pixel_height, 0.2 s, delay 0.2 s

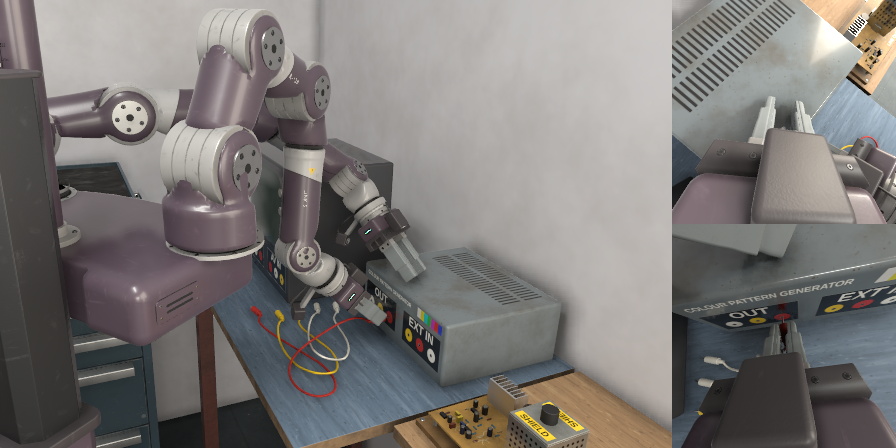R 90 528 1004, 66 69 31, 42 1 -91, 11. L 160 447 1033, 58 71 -40, -57 0 -82, 26. Base. Camera 585, 1 33 95, 100 -3 0

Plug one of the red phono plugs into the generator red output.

R376313057500500500490 L410278121501500502501 B500500500
